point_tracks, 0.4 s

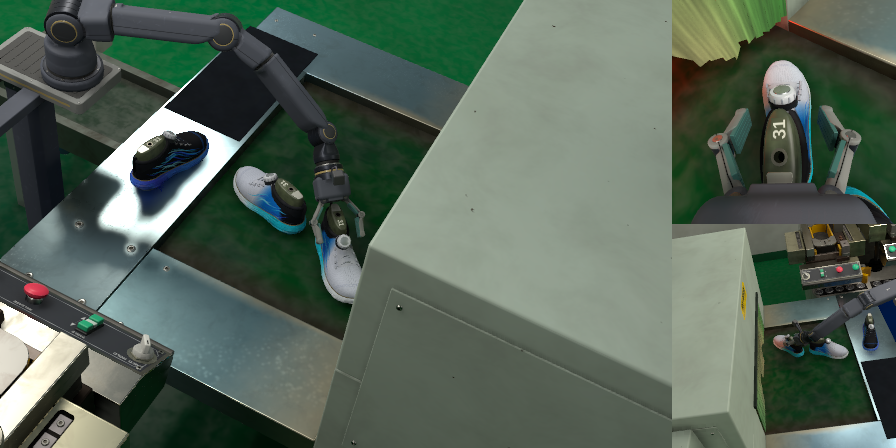R 9 29 1885, 17 98 -6, -96 15 -22, 80. Camera 1474, 15 -67 -73
0: (329.9, 182.1, 1.892)
1: (361.4, 233.1, 1.896)
2: (317.0, 240.3, 1.874)

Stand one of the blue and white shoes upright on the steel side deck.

0: (330.4, 184.7, 1.893)
1: (350.2, 237.6, 1.891)
2: (329.3, 240.9, 1.881)
